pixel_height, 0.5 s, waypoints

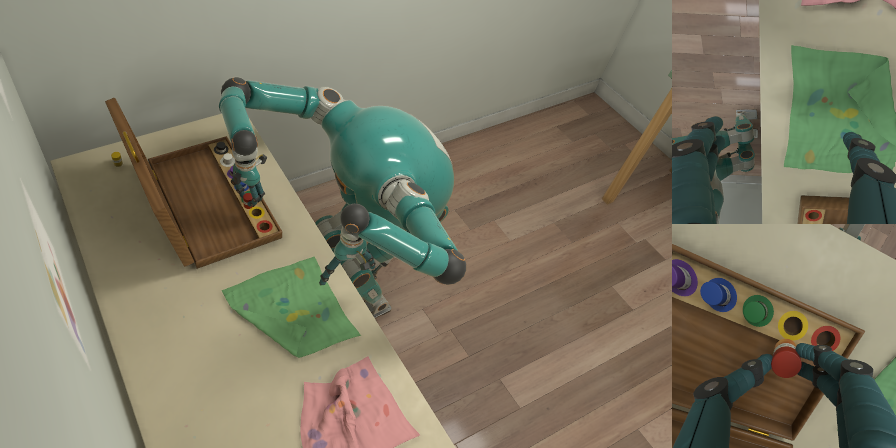R -165 1446 1250, 0 100 1, 81 1 -59, 22, tips 0 -19 145, 12 20 146, -12 20 146. L 138 1397 955, 1 100 1, -89 1 -46, 126, tips 0 75 145, 12 -74 147, -12 -74 147. Base. Camera 1554, 6 78 62, 100 -8 0

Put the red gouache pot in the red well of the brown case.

R263213086500500500485t500511496i500491497m500492498 L346270157 B500500500
